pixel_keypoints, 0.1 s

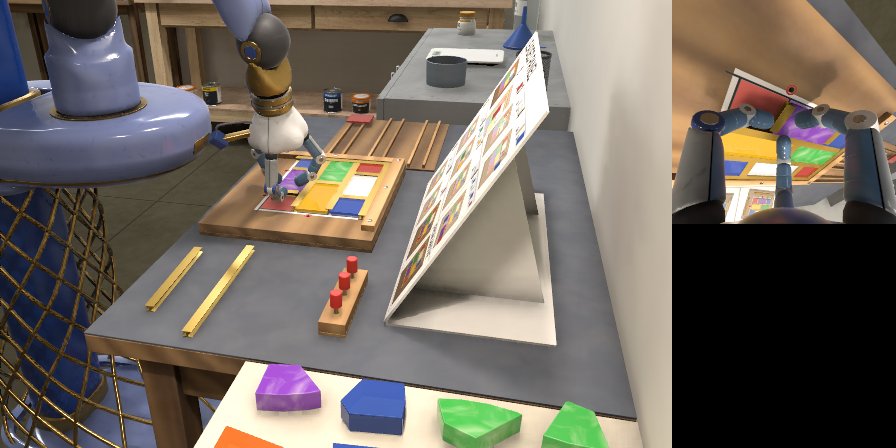R -80 -59 1030, 8 76 65, 24 -65 73, 27, tips 0 -21 132, 19 11 132, -19 11 133. Base. Camera 435, -2 -89 -45

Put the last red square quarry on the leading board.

R444320509444438490459406509t500487503i512507504m488507504 B500500500
